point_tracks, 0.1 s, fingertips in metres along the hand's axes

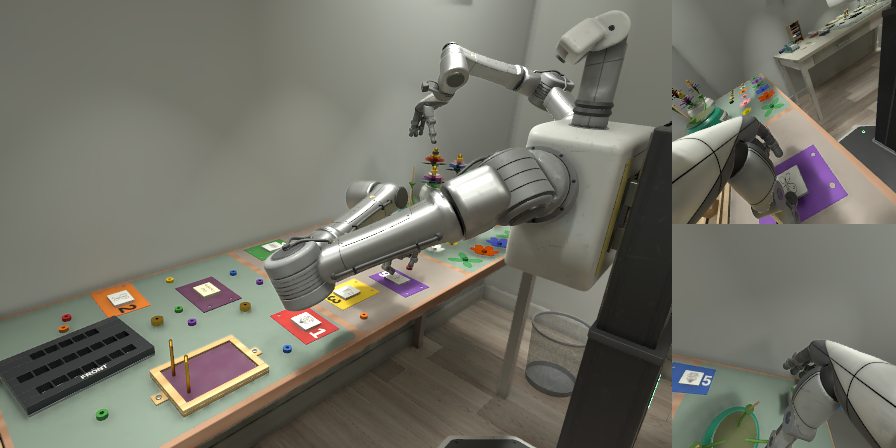R 279 -283 1462, -5 93 36, -31 -36 88, 104, tips 9 -10 133, 25 112 135, 7 113 135, -11 113 131. L 171 118 1182, 4 97 26, -77 19 -61, 34, tips 14 -16 125, 16 -86 126, 6 -47 80, -11 -44 72. Base. Camera 569, 5 -93 -36
0: (426.3, 96.5, 1.418)
1: (431.1, 138.8, 1.407)
2: (412.8, 131.5, 1.516)
3 thumb: (0.009, -0.010, 0.133)
4 index: (0.025, 0.112, 0.135)
5 middle: (0.007, 0.113, 0.135)
6 ring: (-0.011, 0.113, 0.131)
10: (400.8, 223.8, 1.151)
11: (393.7, 271.0, 1.166)
12: (407.8, 265.7, 1.199)
13 thumb: (0.014, -0.016, 0.125)
14 index: (0.016, -0.086, 0.126)
15 middle: (0.006, -0.047, 0.080)
16 ring: (-0.011, -0.044, 0.072)
base: (0.000, 0.000, 0.000)

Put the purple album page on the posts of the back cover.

0: (426.2, 96.5, 1.418)
1: (431.1, 138.8, 1.407)
2: (412.7, 131.5, 1.516)
10: (400.5, 224.6, 1.152)
11: (393.4, 271.7, 1.166)
12: (407.6, 266.4, 1.199)
14 index: (0.017, -0.086, 0.126)
15 middle: (0.006, -0.047, 0.081)
